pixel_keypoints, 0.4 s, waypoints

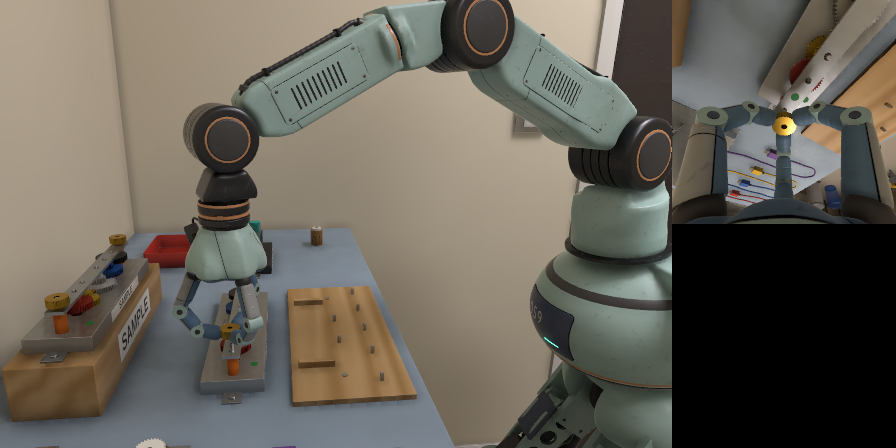R -133 143 630, -1 96 28, 98 -4 18, 19, tips 0 -18 132, 16 9 132, -15 8 132. Base. Camera 1236, 1 -96 -28

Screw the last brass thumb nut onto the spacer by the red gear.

R391534499386670501405667497t500503499i494496496m505497497
